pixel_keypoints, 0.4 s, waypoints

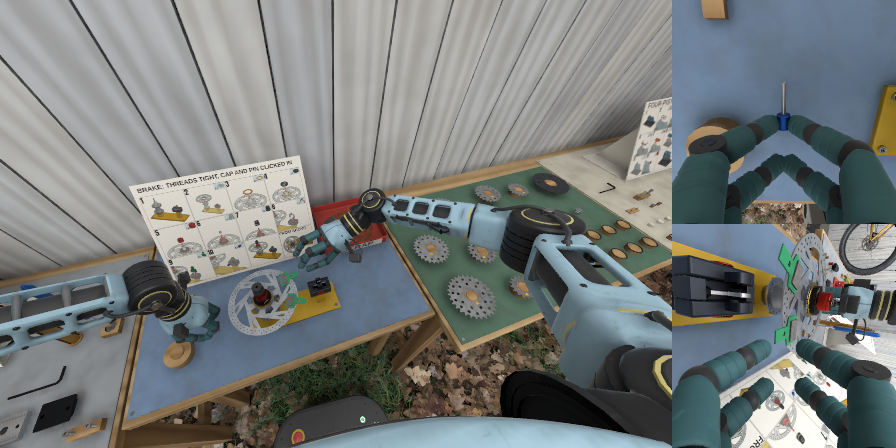R -79 90 597, -79 60 13, -42 -38 -83, 18, tips 18 -17 131, 19 17 131, -19 17 131, -19 -17 131. L -311 249 564, 0 65 76, 95 -24 21, 5, tips 19 10 131, 19 -11 131, -19 -5 130, -19 5 130. Base. Camera 1403, 0 -65 -76

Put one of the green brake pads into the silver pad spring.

R496524519464568523454560517t500500500i500501500m500500500r500500500 L344626500372653499365656501t500484492i497526485m500519489r500482489 B500500500
